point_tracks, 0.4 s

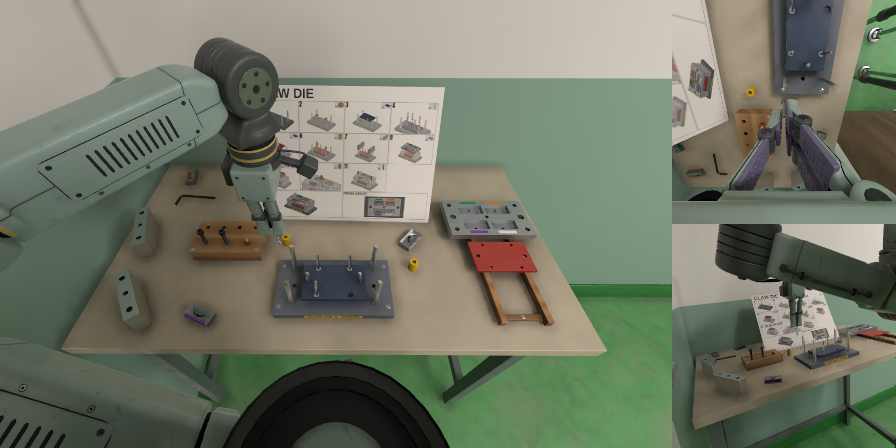R -112 0 511, -1 65 76, 0 76 -65, 4. Base. Head 0 49. Camera 544, 0 -66 -76
0: (257.6, 167.9, 0.421)
1: (271.5, 217.6, 0.519)
2: (269.5, 228.0, 0.504)
base: (0.000, 0.000, 0.000)
head: (0.001, 0.856)

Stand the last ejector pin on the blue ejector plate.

0: (320.4, 185.8, 0.382)
1: (323.2, 237.0, 0.479)
2: (322.8, 246.9, 0.466)
